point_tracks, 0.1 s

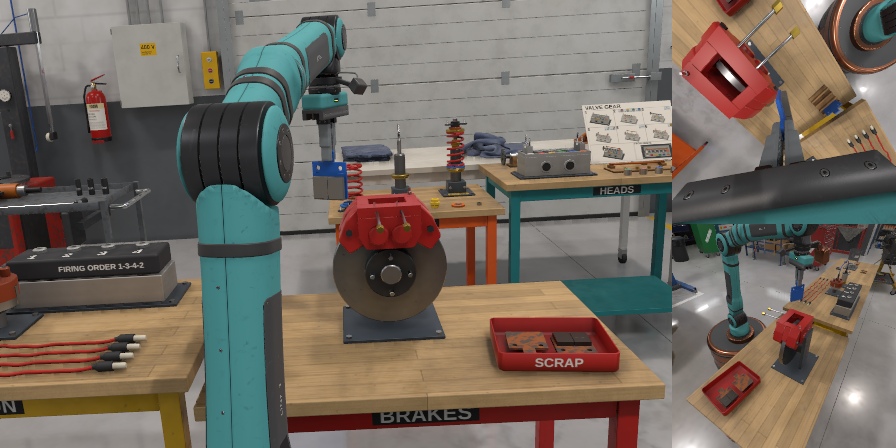R -15 -140 1251, 5 97 25, -45 24 -86, 4. Base. Camera 1322, -6 -97 -25
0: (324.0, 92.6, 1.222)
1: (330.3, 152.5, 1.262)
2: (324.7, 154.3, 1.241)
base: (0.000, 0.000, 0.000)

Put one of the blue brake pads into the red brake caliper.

0: (354.6, 80.4, 1.258)
1: (358.7, 139.2, 1.297)
2: (357.1, 140.4, 1.278)
